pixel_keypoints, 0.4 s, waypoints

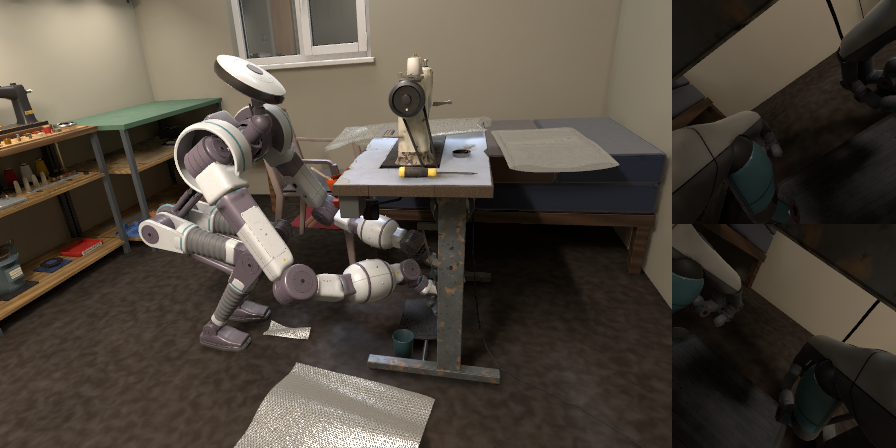R 422 344 1665, 25 90 36, 96 -20 -19, 0, tips 24 48 133, 28 65 135, 9 54 86. L 473 274 1833, 24 91 34, -93 11 34, 29, tips 23 -21 137, 25 -87 135, 8 -55 93. Base. Camera 1132, -8 -92 -39

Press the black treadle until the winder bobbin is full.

R608599502608640502616638501t500502499i500498499m500500500 L609563503610601501619600503t500500500i500508500m500500501 B500500500
